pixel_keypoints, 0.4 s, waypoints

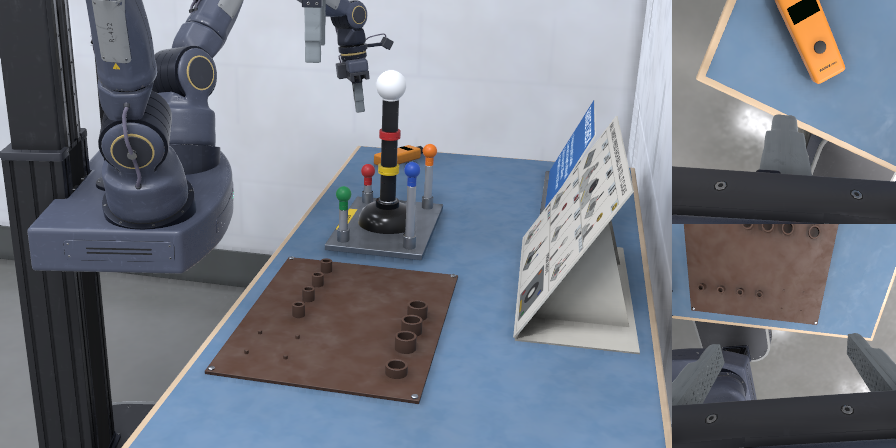R -28 -248 1298, -1 93 37, -4 37 -93, 110. L 59 -287 2301, 13 95 30, 15 28 -95, 0. Base. Camera 1482, 1 -93 -37

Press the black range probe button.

R479118500481219500476246500 L536284493549355497545354496 B500500500
